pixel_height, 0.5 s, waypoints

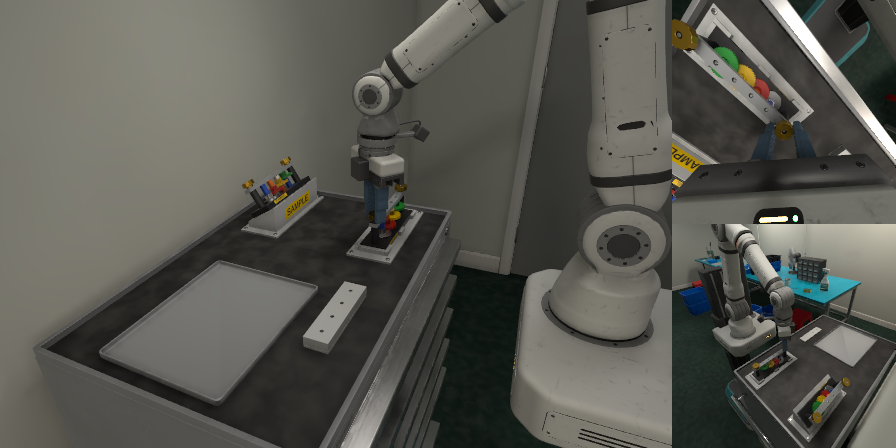R 66 374 773, 0 100 0, 44 0 -90, 25. Base. Camera 457, -1 46 89, 100 2 0

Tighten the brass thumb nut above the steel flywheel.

R374212082500567500515 B501500500
